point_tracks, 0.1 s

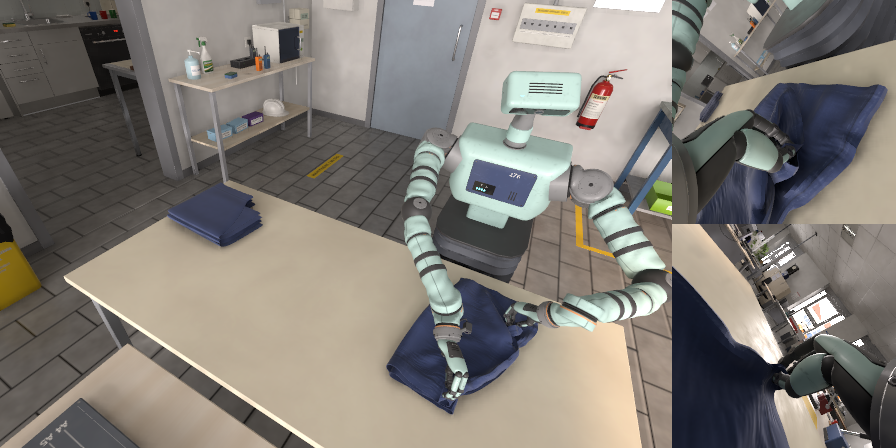R 261 390 794, -23 96 15, 13 19 -97, 0, tips 14 38 102, 18 49 105, 2 45 104. L 507 287 967, -6 79 61, 57 53 -63, 0, tips 16 -41 101, 18 -49 106, 3 -43 102. Base. Camera 811, 5 -80 -60
0: (462.5, 344.6, 0.775)
1: (445.7, 388.7, 0.803)
2: (449.6, 394.5, 0.784)
3: (0.014, 0.038, 0.102)
4: (0.018, 0.049, 0.105)
5: (0.002, 0.045, 0.104)
10: (532.2, 296.8, 0.894)
11: (517.9, 327.4, 0.961)
12: (511.5, 322.3, 0.974)
13: (0.016, -0.041, 0.101)
14: (0.018, -0.049, 0.106)
15: (0.003, -0.043, 0.102)
base: (0.000, 0.000, 0.000)

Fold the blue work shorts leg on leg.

0: (462.6, 344.6, 0.775)
1: (445.8, 388.7, 0.803)
2: (449.7, 394.5, 0.784)
3: (0.018, 0.067, 0.084)
4: (0.016, 0.023, 0.091)
5: (0.004, 0.037, 0.099)
10: (539.3, 292.2, 0.888)
11: (522.9, 322.3, 0.958)
12: (516.3, 317.3, 0.969)
13: (0.018, -0.067, 0.084)
14: (0.016, -0.023, 0.092)
15: (0.004, -0.035, 0.098)
